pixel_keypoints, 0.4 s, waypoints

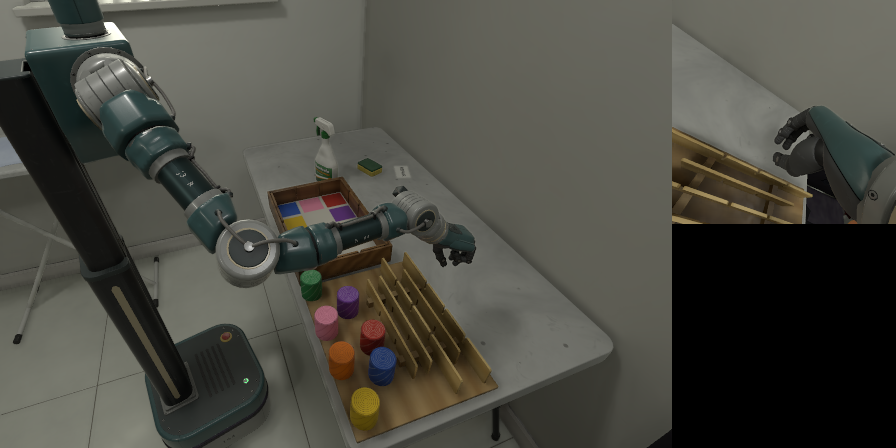R 265 85 857, 11 74 67, 95 -28 15, 10, tips 15 34 125, 24 60 125, 6 59 125, -10 40 66, -21 39 59. Base. Camera 815, 0 -78 -63

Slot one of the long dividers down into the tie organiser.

R615511524603569519615563520t500500500i500500500m500500500r500500500l500500500 B500500500
